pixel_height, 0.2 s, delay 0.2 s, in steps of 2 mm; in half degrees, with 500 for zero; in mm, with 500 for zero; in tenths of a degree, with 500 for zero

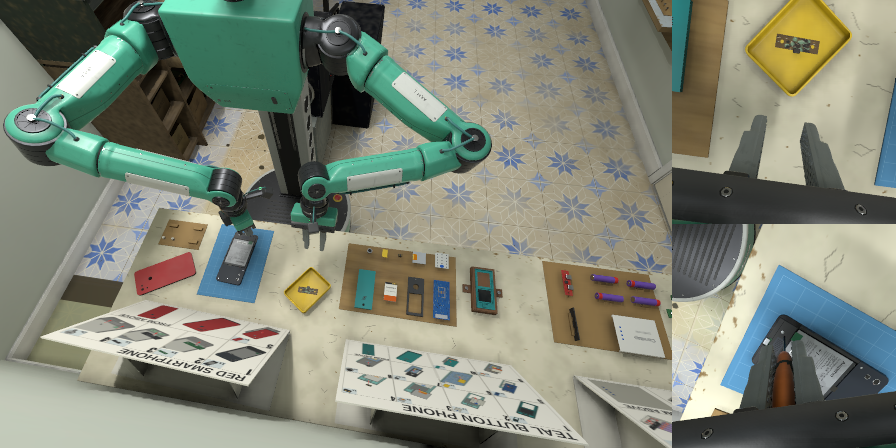R -271 860 460, 1 100 0, 49 0 -87, 15. L -71 832 394, -6 94 -33, -99 0 16, 31. Base. Camera 1751, -1 88 48, 100 2 0

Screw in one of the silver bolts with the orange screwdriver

R246228445499388499485 L314244459
